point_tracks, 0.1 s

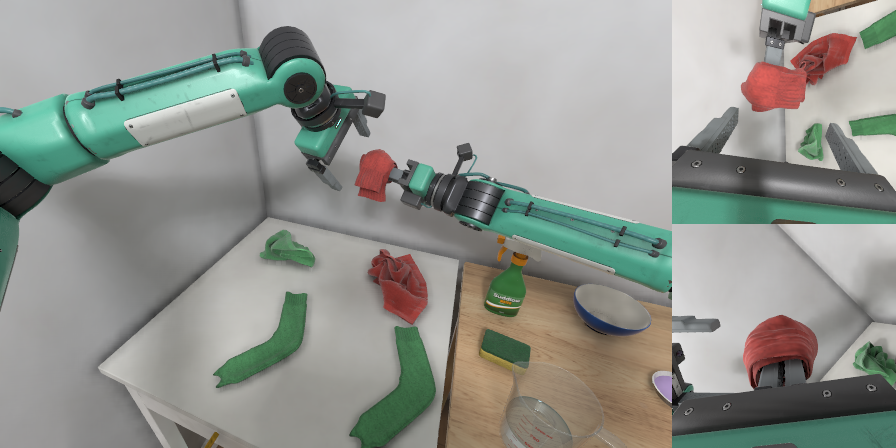R 83 -112 644, -80 -38 46, 42 20 89, 4. L 24 -120 569, 38 35 86, -45 88 -15, 105. Base. Head 12 32. Camera 1403, 0 -85 -53
0: (431.3, 187.4, 0.588)
1: (373.9, 166.1, 0.633)
2: (377.5, 170.2, 0.654)
10: (320.7, 113.4, 0.466)
11: (332.5, 186.1, 0.560)
12: (363.5, 127.5, 0.579)
base: (0.000, 0.000, 0.000)
head: (0.210, 0.559)

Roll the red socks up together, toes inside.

0: (431.4, 187.2, 0.589)
1: (374.2, 165.6, 0.633)
2: (377.4, 170.6, 0.655)
10: (331.7, 97.7, 0.478)
11: (335.8, 174.8, 0.565)
12: (369.1, 122.0, 0.594)
